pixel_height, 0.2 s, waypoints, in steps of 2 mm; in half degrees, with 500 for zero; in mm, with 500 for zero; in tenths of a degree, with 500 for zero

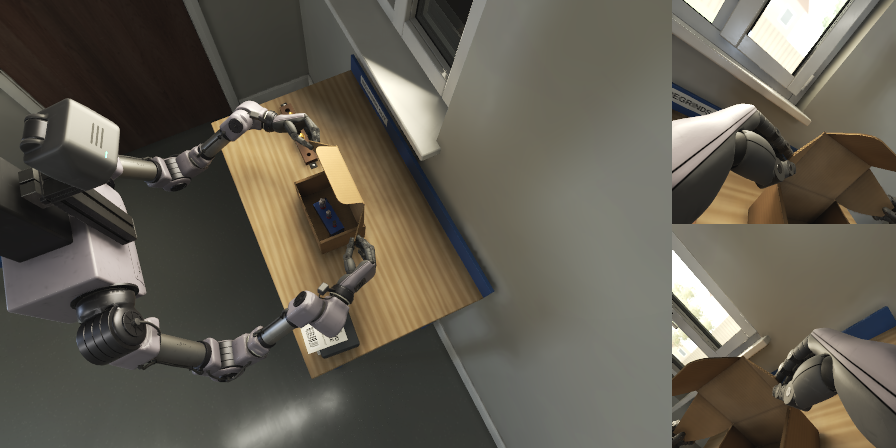R 19 1041 347, -13 20 97, 98 -13 16, 0, tips 15 39 124, 21 55 125, 5 53 124, -11 49 122, -29 50 110. L -105 1041 654, 58 20 -79, -82 14 -56, 1, tips 15 -37 124, 21 -54 126, 5 -52 124, -11 -47 121, -28 -48 110. Base. Camera 2026, -3 93 36, 100 3 0

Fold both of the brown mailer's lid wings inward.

R349237493501501500499t501512496i500494499m500499500r500499500l500500500 L310148493499499500499t501488496i499508497m500501499r500501500l500499500 B500500500
